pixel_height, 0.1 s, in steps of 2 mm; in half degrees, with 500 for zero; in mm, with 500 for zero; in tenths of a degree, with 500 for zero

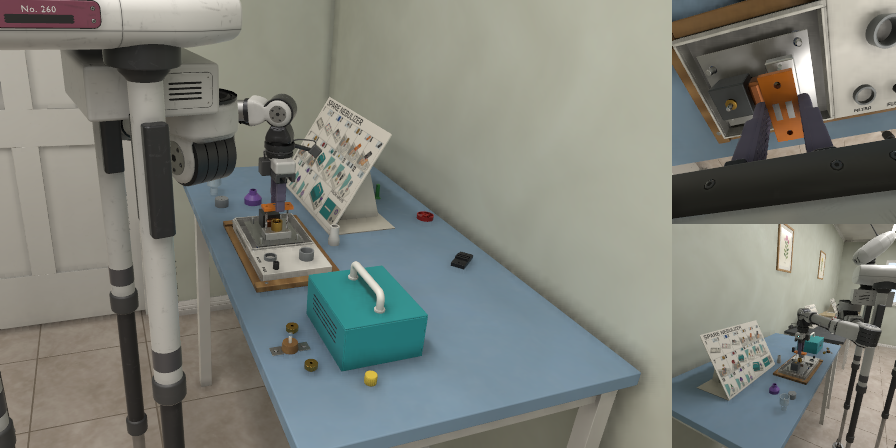R -102 535 1291, 0 100 0, 37 0 -93, 29. Base. Camera 1490, 3 41 91, 100 -7 0

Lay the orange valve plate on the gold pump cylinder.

R277206473500500500472 B500500500
